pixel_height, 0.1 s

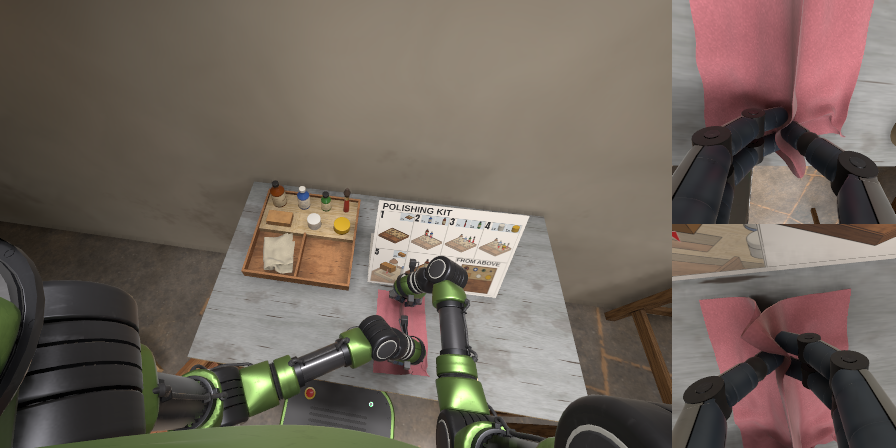R 212 921 293, 6 100 0, 99 -6 -13, 0, tips 0 -8 144, 12 2 146, -12 3 146. L 189 921 128, 12 99 -1, 98 -12 -13, 0, tips 0 6 145, 12 -5 146, -12 -5 147. Base. Camera 977, 0 85 53, 100 0 0

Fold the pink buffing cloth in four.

R414294105499500491501t500530479i500474484m500477486 L414356104498501483500t500467476i500526485m500527484 B500500500
